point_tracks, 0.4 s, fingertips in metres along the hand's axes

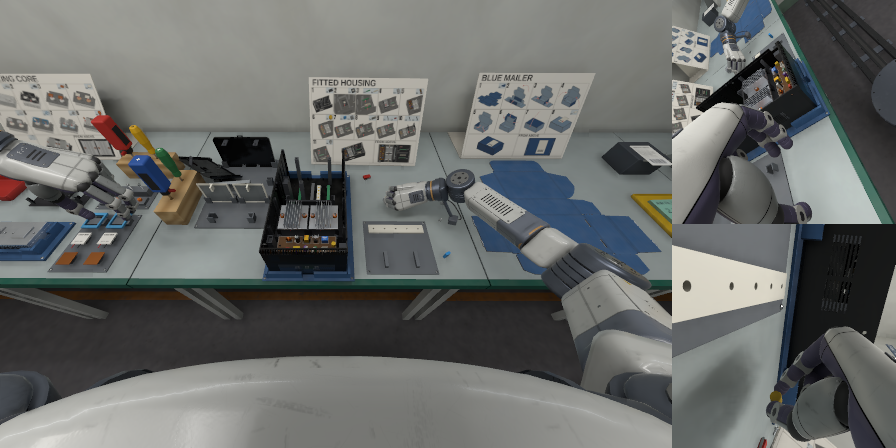R 179 -85 776, -40 -20 90, -86 41 -29, 0, tips 15 36 124, 16 59 126, 7 44 67, -10 41 59, -22 40 54. L -429 -22 428, 0 58 82, -100 7 -5, 54, tips 15 -12 124, 24 -81 126, 6 -82 126, -10 -40 66, -21 -39 59. Base. Head 0 54. Camera 614, 0 -58 -81
0: (412.8, 201.9, 0.668)
1: (390.3, 196.7, 0.779)
2: (385.6, 198.9, 0.773)
3 thumb: (0.015, 0.036, 0.124)
4 index: (0.016, 0.059, 0.126)
5 middle: (0.007, 0.044, 0.067)
6 ring: (-0.010, 0.041, 0.059)
7 little: (-0.022, 0.040, 0.054)
10: (37.6, 160.0, 0.330)
11: (84.7, 212.8, 0.426)
12: (126.3, 210.1, 0.430)
13 thumb: (0.015, -0.012, 0.124)
14 index: (0.024, -0.081, 0.126)
15 middle: (0.006, -0.082, 0.126)
16 ring: (-0.010, -0.040, 0.066)
17 little: (-0.021, -0.039, 0.059)
base: (0.000, 0.000, 0.000)
head: (0.001, 0.949)

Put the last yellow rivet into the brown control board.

0: (413.6, 199.9, 0.662)
1: (390.7, 195.0, 0.772)
2: (386.0, 197.2, 0.766)
3 thumb: (0.016, 0.043, 0.123)
4 index: (0.017, 0.052, 0.124)
5 middle: (0.007, 0.044, 0.068)
6 ring: (-0.010, 0.042, 0.060)
7 little: (-0.021, 0.039, 0.054)
10: (37.8, 160.0, 0.331)
11: (84.9, 212.9, 0.427)
12: (126.3, 210.2, 0.430)
14 index: (0.023, -0.082, 0.126)
15 middle: (0.006, -0.081, 0.126)
17 little: (-0.021, -0.040, 0.059)
head: (0.001, 0.948)
